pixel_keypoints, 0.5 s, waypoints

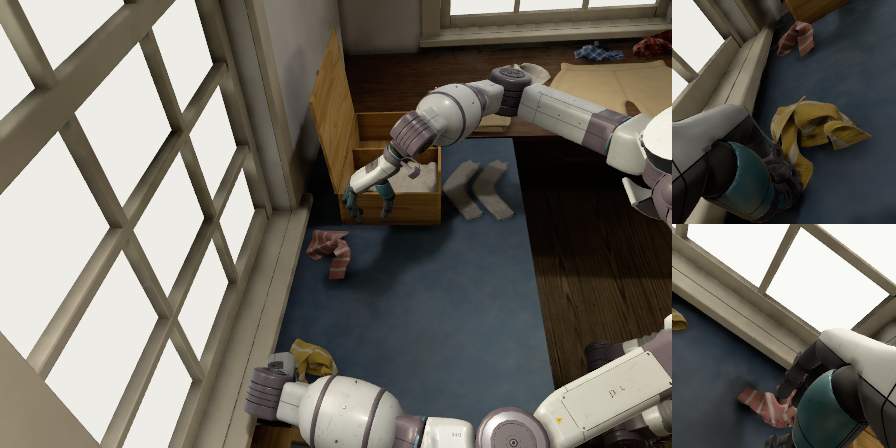R 92 -28 1417, 13 73 67, -99 3 15, 44, tips 21 26 153, 30 90 154, 6 90 154. L -106 395 1279, 10 70 70, 18 68 -71, 0, tips 21 -54 152, 35 -60 154, 7 -59 154. Base. Camera 1156, -11 -73 -67

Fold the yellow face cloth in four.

R530428500548482500520483501t500500500i500500500m500500500 L445707496455752496454741496t503475489i494515493m500507496 B500500500
